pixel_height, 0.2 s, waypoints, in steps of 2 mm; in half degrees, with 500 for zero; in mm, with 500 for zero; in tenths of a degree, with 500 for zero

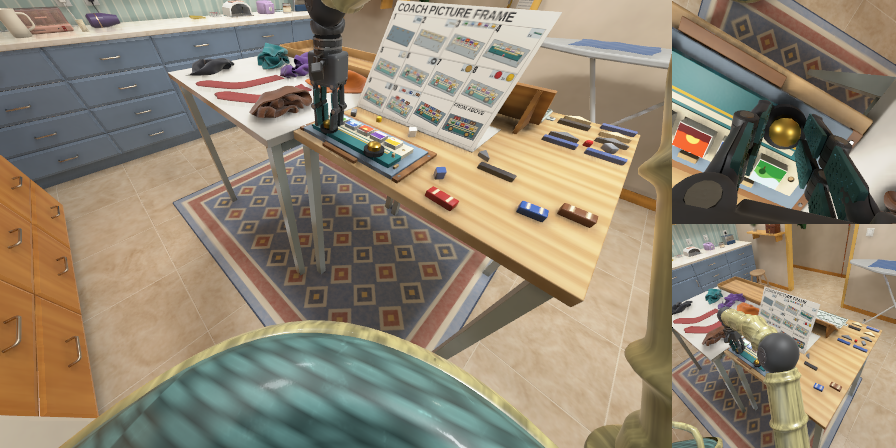R -17 260 620, 0 100 0, -83 0 56, 37. Base. Camera 1135, 0 74 67, 100 0 0

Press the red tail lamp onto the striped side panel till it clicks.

R328114442500500500507 B500500500
